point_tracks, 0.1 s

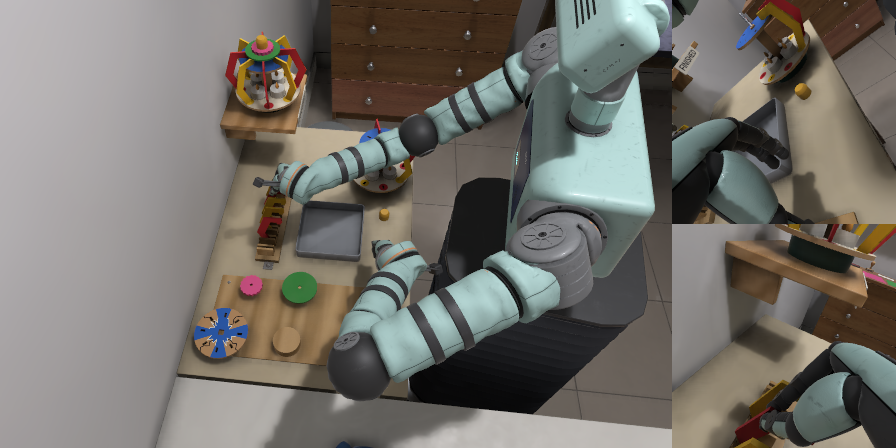R -154 -85 1248, -45 47 76, 12 -81 58, 0, tips 13 30 105, 14 43 105, 4 35 55. L 111 99 1149, 1 58 81, 27 78 -56, 65, tips 13 0 105, 18 -78 106, 4 -78 105. Base. Camera 1082, 0 -58 -81
0: (291.3, 160.3, 1.158)
1: (271.5, 191.3, 1.242)
2: (273.0, 185.0, 1.254)
3: (0.013, 0.030, 0.105)
4: (0.014, 0.043, 0.105)
5: (0.004, 0.035, 0.055)
10: (388.3, 237.2, 1.051)
11: (390.3, 283.0, 1.125)
12: (378.2, 251.6, 1.173)
13: (0.013, 0.000, 0.105)
14: (0.018, -0.078, 0.106)
15: (0.004, -0.078, 0.105)
base: (0.000, 0.000, 0.000)

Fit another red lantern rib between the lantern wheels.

0: (290.9, 158.1, 1.152)
1: (271.0, 189.3, 1.237)
2: (272.6, 183.0, 1.248)
3: (0.013, 0.038, 0.103)
4: (0.014, 0.041, 0.104)
5: (0.004, 0.035, 0.056)
10: (388.2, 237.3, 1.051)
11: (390.2, 283.0, 1.125)
12: (378.1, 251.6, 1.173)
